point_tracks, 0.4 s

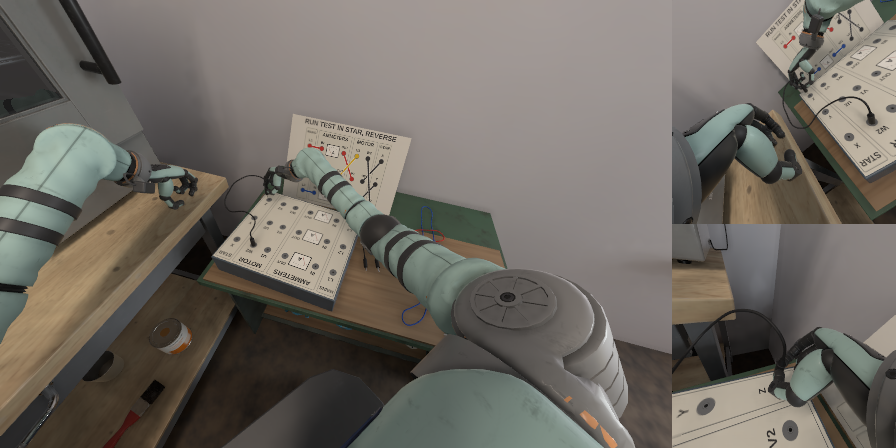R -225 -107 726, -56 73 38, -52 -67 53, 2, tips 15 27 90, 15 47 92, 5 37 53. L -348 -54 525, -1 68 74, -23 71 -66, 11, tips 14 -22 90, 14 -57 92, 6 -36 62. Base. Head -36 41. Camera 613, 9 -66 -75
0: (283.2, 158.8, 0.680)
1: (266.9, 192.0, 0.720)
2: (264.5, 188.0, 0.732)
3: (0.015, 0.027, 0.090)
4: (0.015, 0.047, 0.092)
5: (0.005, 0.037, 0.053)
10: (157.0, 153.3, 0.436)
11: (182.0, 204.2, 0.514)
12: (191.0, 195.5, 0.535)
13: (0.014, -0.022, 0.090)
14: (0.014, -0.057, 0.092)
15: (0.006, -0.036, 0.062)
base: (0.000, 0.000, 0.000)
head: (-0.620, 0.718)

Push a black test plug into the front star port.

0: (282.2, 160.7, 0.675)
1: (268.0, 193.3, 0.728)
2: (265.8, 189.4, 0.737)
3: (0.016, 0.037, 0.086)
4: (0.017, 0.037, 0.087)
14: (0.014, -0.056, 0.091)
15: (0.006, -0.037, 0.063)
head: (-0.619, 0.718)
